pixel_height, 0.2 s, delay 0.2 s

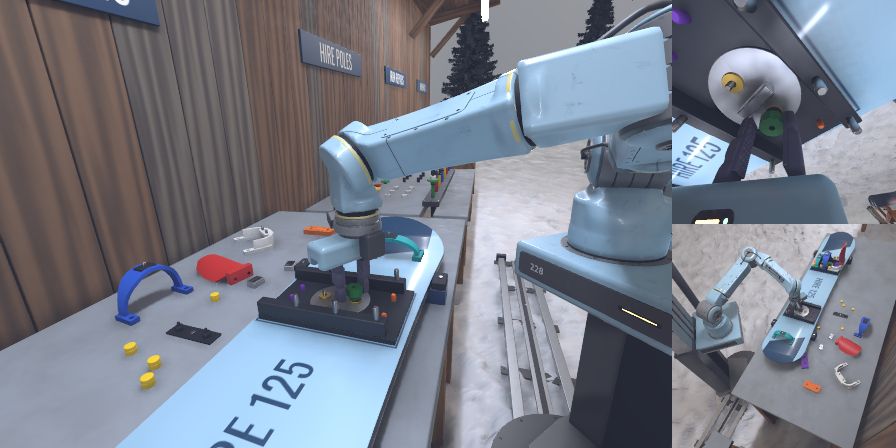R 20 247 467, -1 100 0, 82 0 57, 32. Base. Camera 325, -2 30 95, 100 7 0

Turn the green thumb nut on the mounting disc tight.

R356282077500443500500 B500500500
